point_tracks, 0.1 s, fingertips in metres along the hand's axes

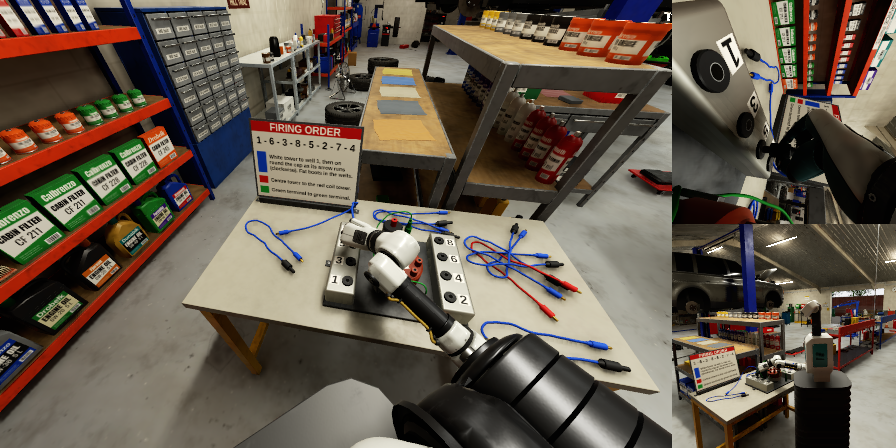R 58 41 737, 9 -2 100, -96 -26 8, 5, tips 11 34 123, 15 62 125, 7 45 63, -10 43 56, -22 42 51. Base. Head -30 42. Camera 651, 1 -72 -69
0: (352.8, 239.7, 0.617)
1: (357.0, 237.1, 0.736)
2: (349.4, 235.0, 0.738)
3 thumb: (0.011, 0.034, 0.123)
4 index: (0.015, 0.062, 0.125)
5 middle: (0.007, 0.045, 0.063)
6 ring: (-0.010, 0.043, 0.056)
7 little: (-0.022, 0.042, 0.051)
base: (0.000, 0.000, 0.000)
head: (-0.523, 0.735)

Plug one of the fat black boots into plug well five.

0: (351.7, 243.9, 0.626)
1: (356.4, 241.2, 0.744)
2: (350.5, 239.1, 0.746)
3 thumb: (0.022, 0.069, 0.105)
4 index: (0.025, 0.019, 0.098)
6 ring: (-0.010, 0.044, 0.055)
7 little: (-0.021, 0.041, 0.051)
